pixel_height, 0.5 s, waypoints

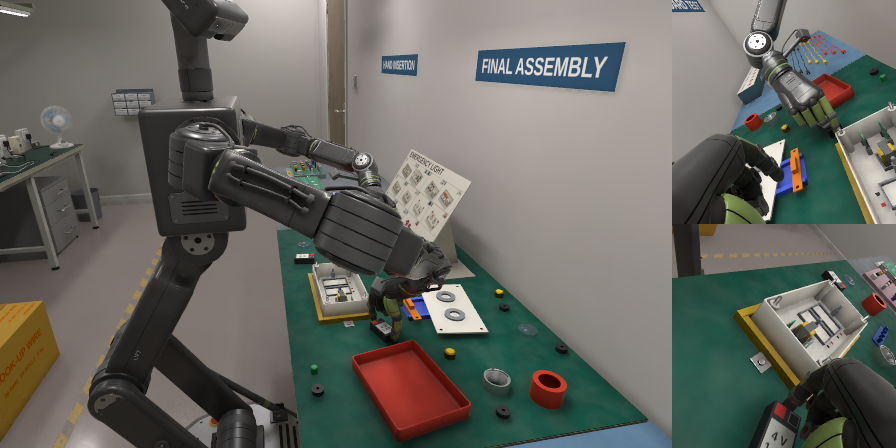R 99 540 754, -1 100 0, -52 0 86, 36, tips 15 11 124, 15 81 125, 7 43 71, -10 40 63, -21 39 57. L 97 438 1022, -2 95 -32, -31 30 90, 50, tips 15 -2 124, 16 -91 125, 6 -44 74, -10 -40 66, -22 -39 60. Base. Camera 564, 0 37 93, 100 1 0

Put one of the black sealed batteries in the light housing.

R381306069500534500485t501523497i502477496m500500495r500500495l500501496 L373234127500500500499t500500500i500500500m500500500r500500500l500500500 B500501500
